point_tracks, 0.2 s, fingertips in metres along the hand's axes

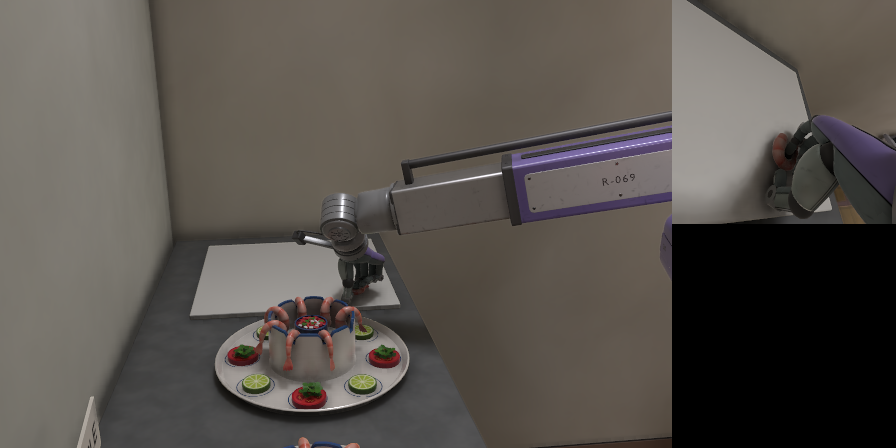R 36 144 1241, 1 95 32, 36 -30 88, 9, tips 18 27 104, 18 67 104, 7 37 86, -9 31 78, -18 32 70. Base. Camera 532, -1 -95 -31
0: (353.1, 238.4, 1.203)
1: (350.9, 298.4, 1.228)
2: (355.9, 292.5, 1.254)
3 thumb: (0.018, 0.027, 0.104)
4 index: (0.018, 0.067, 0.104)
5 middle: (0.007, 0.037, 0.086)
6 ring: (-0.009, 0.031, 0.078)
7 little: (-0.018, 0.032, 0.070)
base: (0.000, 0.000, 0.000)

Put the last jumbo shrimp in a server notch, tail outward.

0: (353.1, 239.1, 1.203)
1: (351.0, 298.9, 1.229)
2: (355.6, 293.3, 1.253)
3 thumb: (0.018, 0.030, 0.104)
4 index: (0.018, 0.065, 0.105)
